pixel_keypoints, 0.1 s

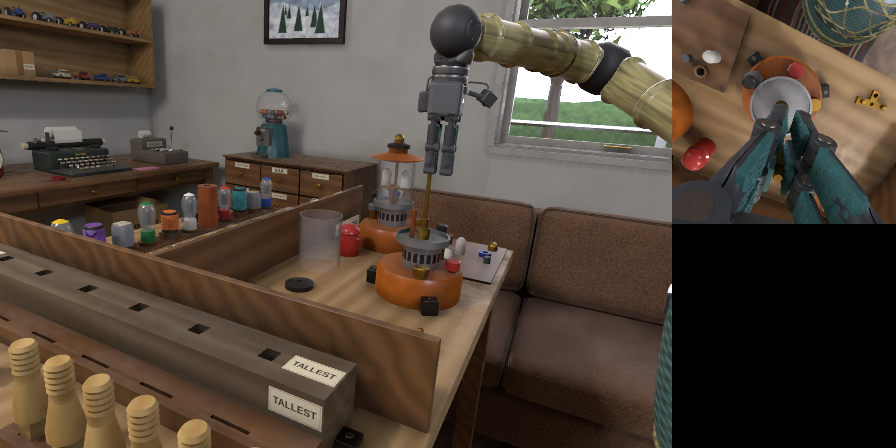R 192 -110 827, -6 96 26, -34 23 -91, 7. Camera 358, 5 -96 -27

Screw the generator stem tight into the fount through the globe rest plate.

R608310493603410487597411500
